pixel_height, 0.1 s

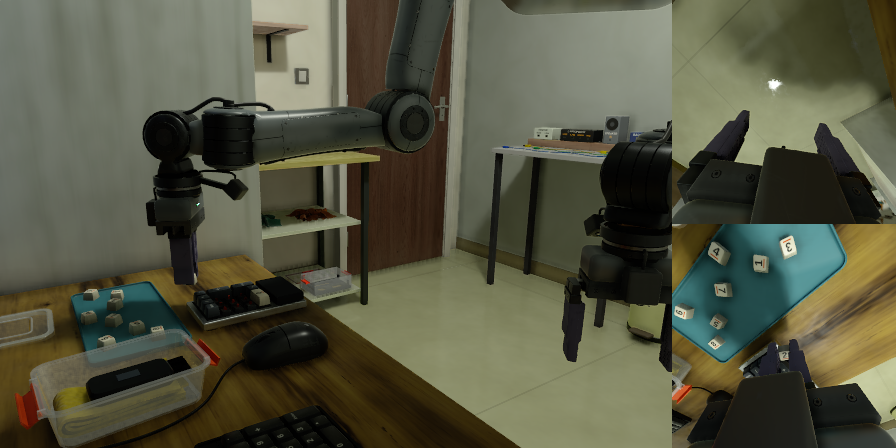R -231 253 716, 0 100 0, -5 0 100, 17. L 329 288 527, 0 100 0, -97 0 23, 94. Base. Camera 308, 0 24 97, 100 1 0

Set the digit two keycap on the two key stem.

R201274054500483500495 L618351019 B500500500
